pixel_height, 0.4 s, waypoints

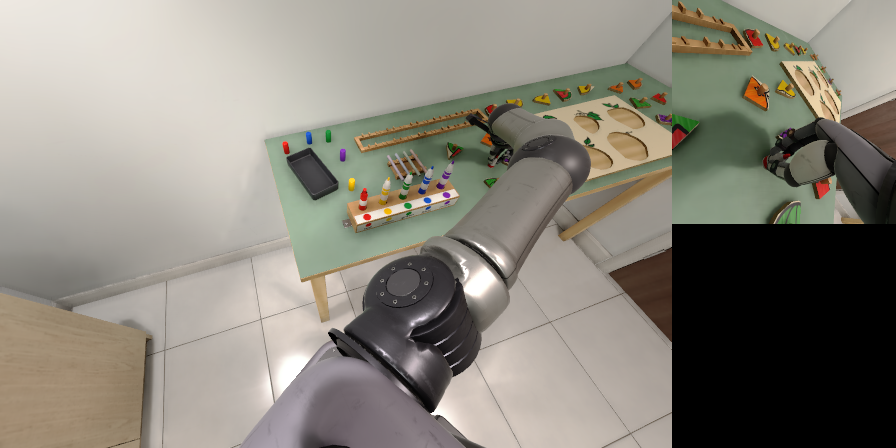R 470 554 564, 0 100 0, 91 0 42, 4, tips 13 30 104, 20 46 105, 4 48 105, -8 34 51. Base. Head -48 58. Camera 580, 0 85 52, 100 0 0

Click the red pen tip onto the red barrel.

R497153049500500500496t501512496i498493497m500494497r500500498 B500500500 E500500
